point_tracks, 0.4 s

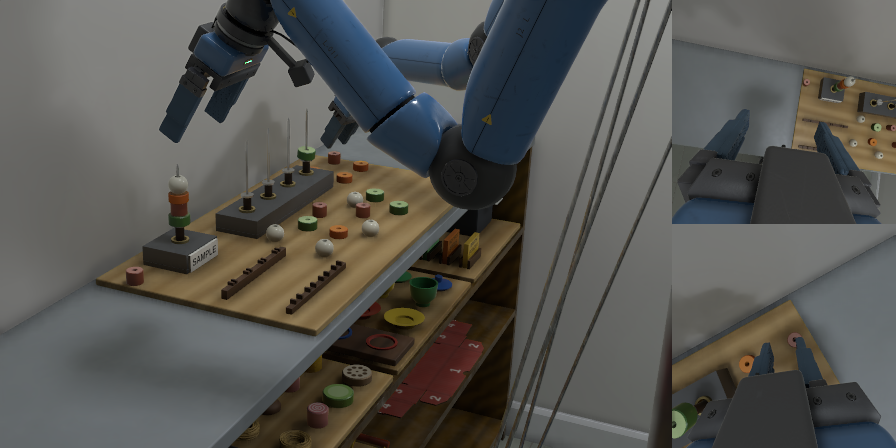R -1 -173 2045, -43 61 66, 70 -25 67, 34. L -175 -132 1280, -47 72 50, 42 -32 85, 94. Base. Camera 651, 2 -93 -36
0: (361.2, 95.0, 1.965)
1: (325.2, 139.2, 2.027)
2: (343.8, 134.2, 2.063)
10: (235.6, 39.9, 1.219)
11: (218.5, 107.7, 1.328)
12: (169.5, 128.5, 1.231)
base: (0.000, 0.000, 0.000)

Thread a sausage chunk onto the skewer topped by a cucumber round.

0: (360.3, 96.4, 1.991)
1: (325.1, 139.9, 2.054)
2: (343.7, 134.9, 2.090)
10: (235.2, 40.1, 1.219)
11: (218.2, 107.9, 1.328)
12: (169.2, 128.8, 1.231)
